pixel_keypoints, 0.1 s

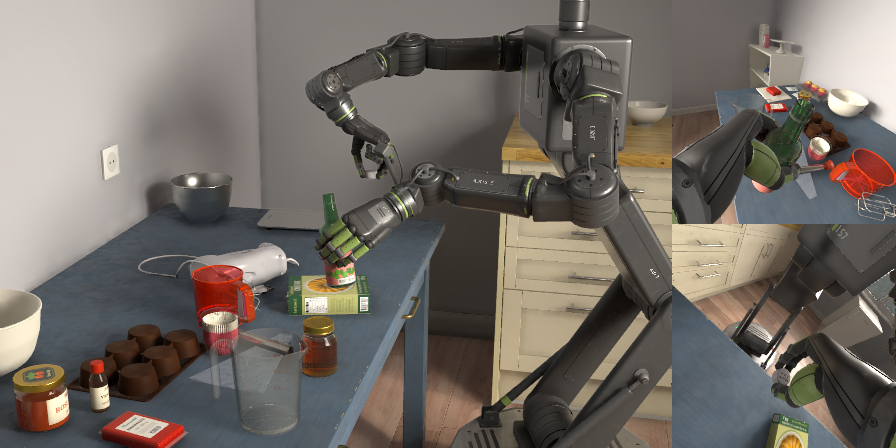R 82 -118 2124, 2 96 30, 100 0 -6, 19, tips 15 27 125, 24 61 125, 6 62 125, -10 43 56, -22 42 51. L -16 42 1718, -69 59 42, 43 -14 89, 32, tips 19 -19 124, 24 -62 125, 4 -68 126, -12 -72 121, -28 -67 109. Camera 753, -1 -96 -29

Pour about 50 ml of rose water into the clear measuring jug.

R534344500529422500540421500t501522494i498489496m500490496r500499500l500500500 L539475526497521525488527534t501456483i496523491m500513496r500505499l501503500
